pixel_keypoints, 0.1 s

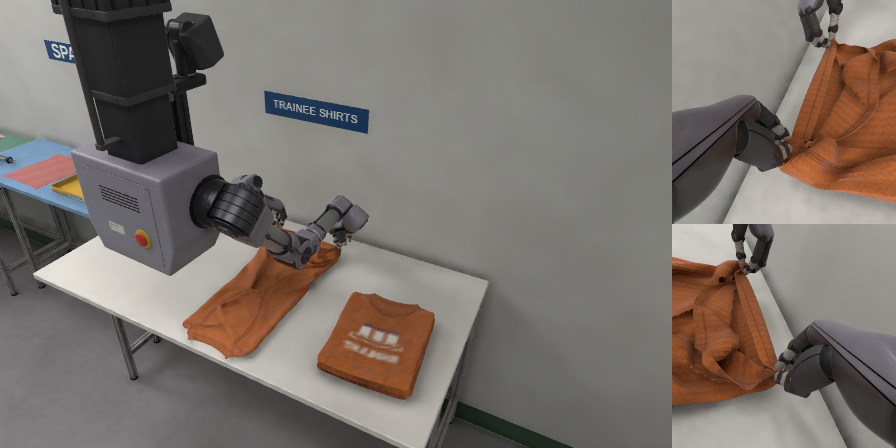R 12 80 1811, -4 80 59, -32 -57 75, 0, tips 15 41 123, 21 56 125, 5 57 125, -11 51 122, -29 52 110. L -236 4 1922, 6 83 55, -96 21 -21, 0, tips 16 -47 121, 22 -60 127, 5 -57 126, -11 -50 122, -29 -52 109. Base. Camera 1900, 2 -85 -53

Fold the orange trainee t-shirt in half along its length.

R504493501t503525488i499485494m500491496r500500500l500500500 L437463501t502480490i498520492m500509496r500499500l500500500 B500500500
